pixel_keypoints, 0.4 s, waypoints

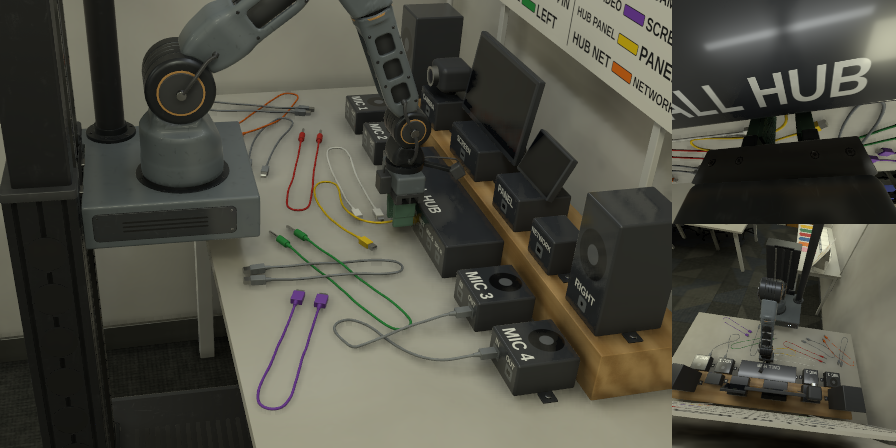R 120 -16 1694, -3 86 51, 24 50 -83, 25. Base. Camera 889, 4 -86 -51

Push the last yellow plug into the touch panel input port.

R566384492 B500500500
